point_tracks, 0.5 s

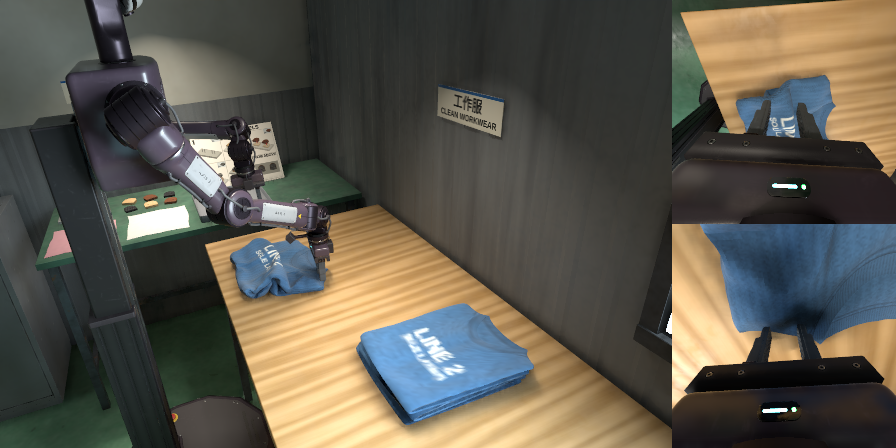R -48 162 1536, 7 90 44, -22 -42 88, 36. L -294 -67 1681, 14 87 47, 96 -23 14, 37. Base. Camera 842, -6 -90 -44
0: (317.2, 240.2, 1.484)
1: (322.0, 277.0, 1.512)
2: (318.6, 268.2, 1.561)
10: (245.1, 173.3, 1.625)
11: (260.7, 202.4, 1.685)
12: (245.1, 206.0, 1.678)
base: (0.000, 0.000, 0.000)

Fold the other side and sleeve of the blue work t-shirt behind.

0: (317.2, 241.8, 1.487)
1: (321.8, 278.5, 1.515)
2: (318.4, 269.6, 1.565)
10: (245.1, 173.4, 1.625)
11: (260.7, 202.5, 1.685)
12: (245.1, 206.0, 1.678)
